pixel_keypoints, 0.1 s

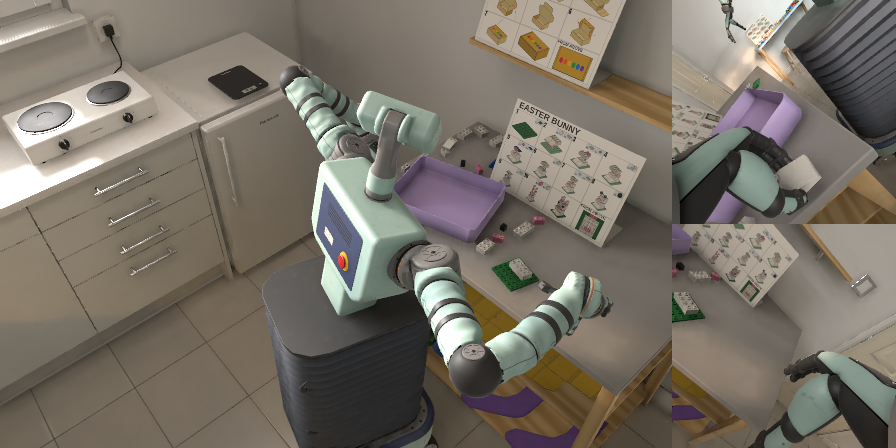R 556 216 1298, 5 72 70, 84 -41 37, 81, tips 13 -10 103, 18 89 104, 3 90 105. L 141 -167 1964, 5 71 70, -67 -50 55, 27, tips 13 -18 104, 18 -58 105, 3 -59 105. Base. Camera 1298, -5 -72 -70

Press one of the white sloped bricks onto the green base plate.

R761591500t500500500i500500500m500500500 L545370488542410486548416491t501489498i500506499m500504499 B500500500
